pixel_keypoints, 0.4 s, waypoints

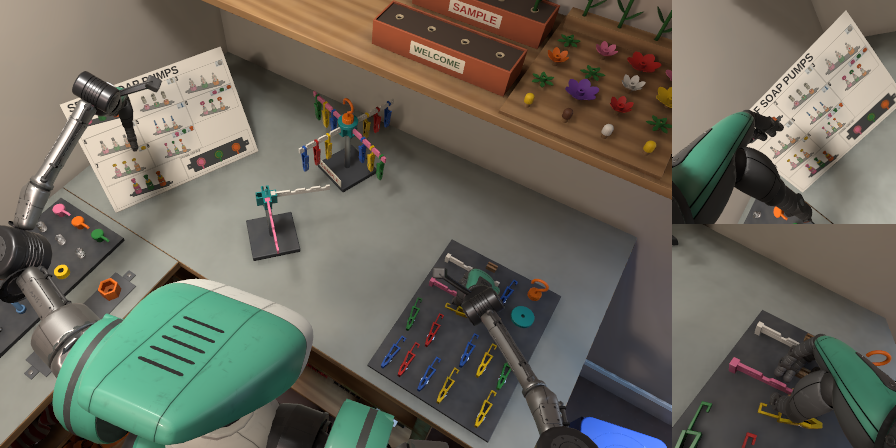R 287 164 1293, -22 44 87, 56 -68 48, 20, tips 15 29 125, 23 64 125, 6 65 125, -10 40 66, -21 39 59. L -459 -215 1241, 1 57 82, 34 77 -54, 96, tips 15 12 123, 21 -106 124, 4 -106 125, -13 -107 122, -28 -104 102. Base. Camera 1181, 0 -58 -82

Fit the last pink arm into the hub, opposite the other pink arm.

R643576500618610502624597497t500508500i500494500m500493500r500500500l501500499 L277293500 B500500500
